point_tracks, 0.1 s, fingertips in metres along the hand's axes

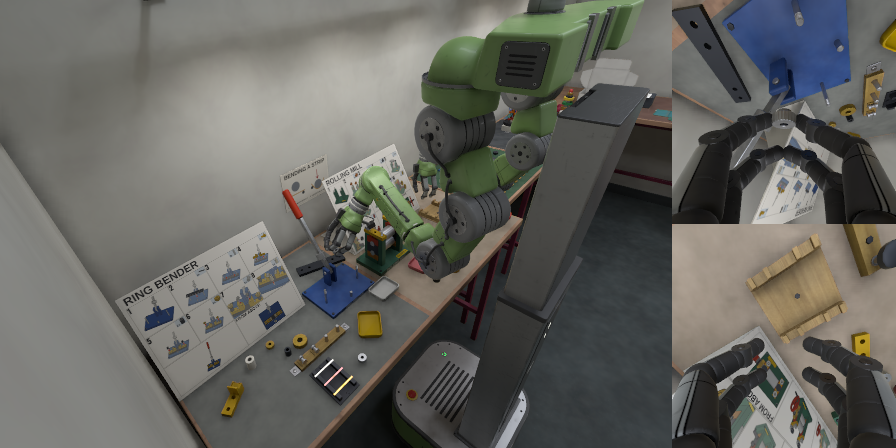R 364 -133 1408, 7 81 58, 27 54 -80, 39, tips 18 -27 146, 18 27 146, -18 28 147, -18 -27 146. L -12 77 1079, -50 81 31, 28 49 -82, 19, tips 18 17 146, 18 -18 147, -18 -7 143, -18 6 143. Base. Camera 841, -7 -81 -58
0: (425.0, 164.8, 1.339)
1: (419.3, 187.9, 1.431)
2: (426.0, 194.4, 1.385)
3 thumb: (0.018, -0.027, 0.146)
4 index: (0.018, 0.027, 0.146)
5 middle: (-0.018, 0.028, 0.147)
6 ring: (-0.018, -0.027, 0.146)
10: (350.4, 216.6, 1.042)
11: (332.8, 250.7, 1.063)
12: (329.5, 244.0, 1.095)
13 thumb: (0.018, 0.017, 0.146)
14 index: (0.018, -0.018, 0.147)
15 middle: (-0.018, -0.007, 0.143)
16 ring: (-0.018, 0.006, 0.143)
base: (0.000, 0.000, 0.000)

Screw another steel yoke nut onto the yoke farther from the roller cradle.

0: (424.8, 164.8, 1.339)
1: (419.2, 187.9, 1.432)
2: (425.9, 194.4, 1.385)
3 thumb: (0.018, -0.028, 0.146)
4 index: (0.018, 0.028, 0.146)
5 middle: (-0.018, 0.027, 0.147)
6 ring: (-0.018, -0.028, 0.146)
10: (346.5, 229.6, 1.011)
11: (326.9, 263.0, 1.034)
12: (324.6, 258.5, 1.054)
13 thumb: (0.018, 0.007, 0.143)
14 index: (0.018, -0.004, 0.142)
15 middle: (-0.018, -0.005, 0.142)
16 ring: (-0.018, 0.004, 0.142)
